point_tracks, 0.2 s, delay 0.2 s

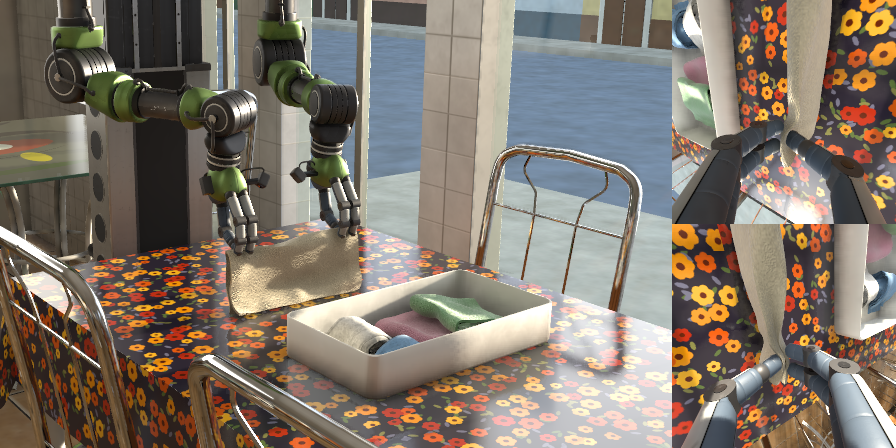R -168 41 1727, 24 96 -13, 51 -24 -82, 2, tips 0 -9 144, 12 10 146, -12 10 146. L 13 10 1848, 24 96 -12, -51 24 82, 1, tips 0 9 144, 12 -9 147, -12 -10 147. Base. Camera 1391, 2 -96 -26
0: (224.0, 180.7, 1.743)
1: (236.7, 247.5, 1.736)
2: (242.2, 244.7, 1.718)
3: (0.000, -0.009, 0.144)
4: (0.012, 0.010, 0.146)
5: (-0.012, 0.010, 0.146)
10: (326.6, 167.5, 1.863)
11: (339.2, 229.8, 1.857)
12: (345.1, 227.2, 1.839)
13: (0.000, 0.009, 0.144)
14: (0.012, -0.009, 0.147)
15: (-0.012, -0.010, 0.147)
base: (0.000, 0.000, 0.000)

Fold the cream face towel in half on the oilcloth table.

0: (213.1, 191.5, 1.782)
1: (225.8, 256.7, 1.775)
2: (230.5, 254.4, 1.758)
3: (0.000, 0.016, 0.130)
4: (0.012, -0.012, 0.136)
5: (-0.012, -0.009, 0.137)
10: (315.0, 177.8, 1.903)
11: (327.2, 238.8, 1.896)
12: (332.5, 236.5, 1.880)
13: (0.000, -0.017, 0.130)
14: (0.012, 0.014, 0.136)
15: (-0.012, 0.012, 0.136)
